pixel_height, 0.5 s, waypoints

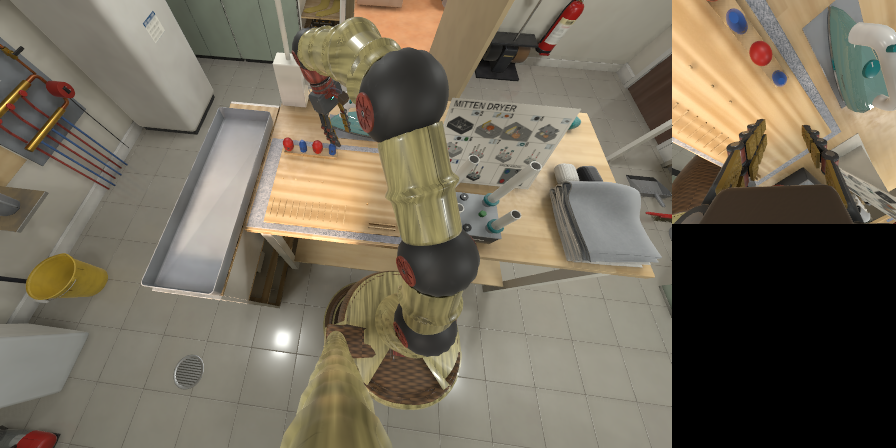R 18 612 601, 31 95 -5, 64 -17 75, 57. Base. Camera 796, 0 92 38, 100 0 0

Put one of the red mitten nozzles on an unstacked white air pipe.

R316130138508518535500
